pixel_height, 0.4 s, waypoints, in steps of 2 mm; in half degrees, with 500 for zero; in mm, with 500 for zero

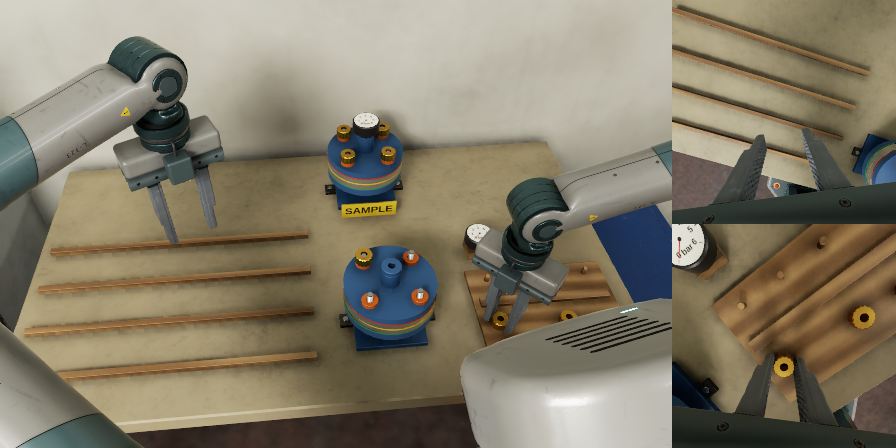R 270 814 550, 0 100 0, 77 0 -64, 28. L -222 626 590, 0 100 0, 86 0 51, 50. Camera 1688, -1 73 69, 100 1 0

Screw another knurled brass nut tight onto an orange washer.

R497308451500491501486 L190225531500500500501
